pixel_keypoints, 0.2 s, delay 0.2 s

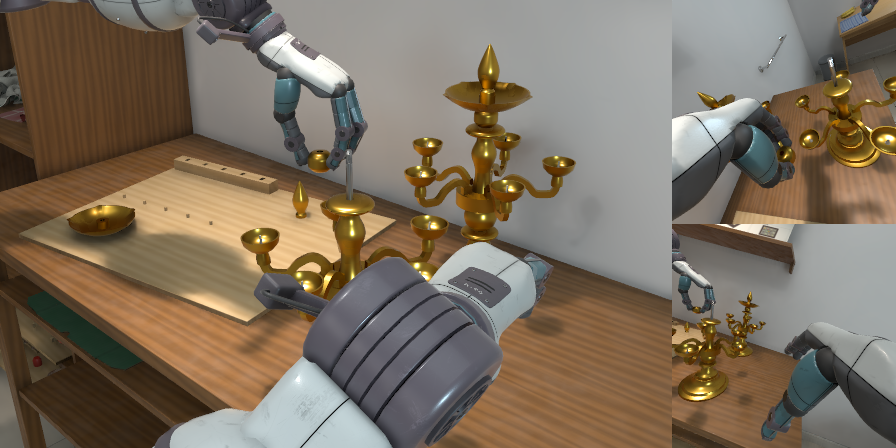R 105 108 675, 5 56 83, 64 -66 40, 119, tips 21 -14 152, 30 130 154, 6 130 155. L -24 -100 1131, 5 92 40, -97 -5 23, 25, tips 21 -35 153, 34 -81 154, 9 -81 154. Base. Camera 664, -3 -91 -42

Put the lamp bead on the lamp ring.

R635584500574782500668604500t500500500i500500500m500500500 L490217400484358404506360403t502481495i498509498m500509497 B500500500
